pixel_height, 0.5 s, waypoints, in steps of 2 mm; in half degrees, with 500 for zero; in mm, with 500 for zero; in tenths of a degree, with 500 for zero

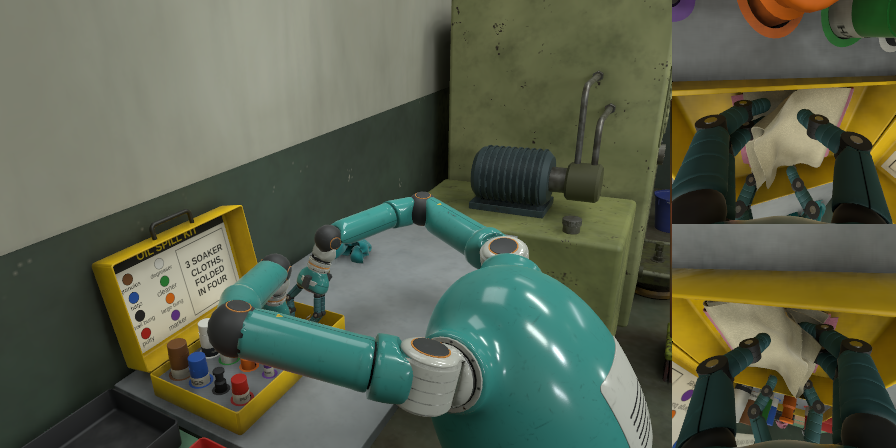R -141 746 1214, -38 91 -16, 82 25 -52, 29, tips 0 -24 146, 12 23 147, -12 23 147. L -207 745 1116, -17 96 23, -82 -27 51, 29, tips 0 23 145, 12 -23 146, -12 -23 146. Base. Camera 1643, -2 37 93, 100 6 0

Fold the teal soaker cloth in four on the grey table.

R300316453500500500499t500500500i500500500m500499500 L271338454500500500499t500500500i500500500m500501500
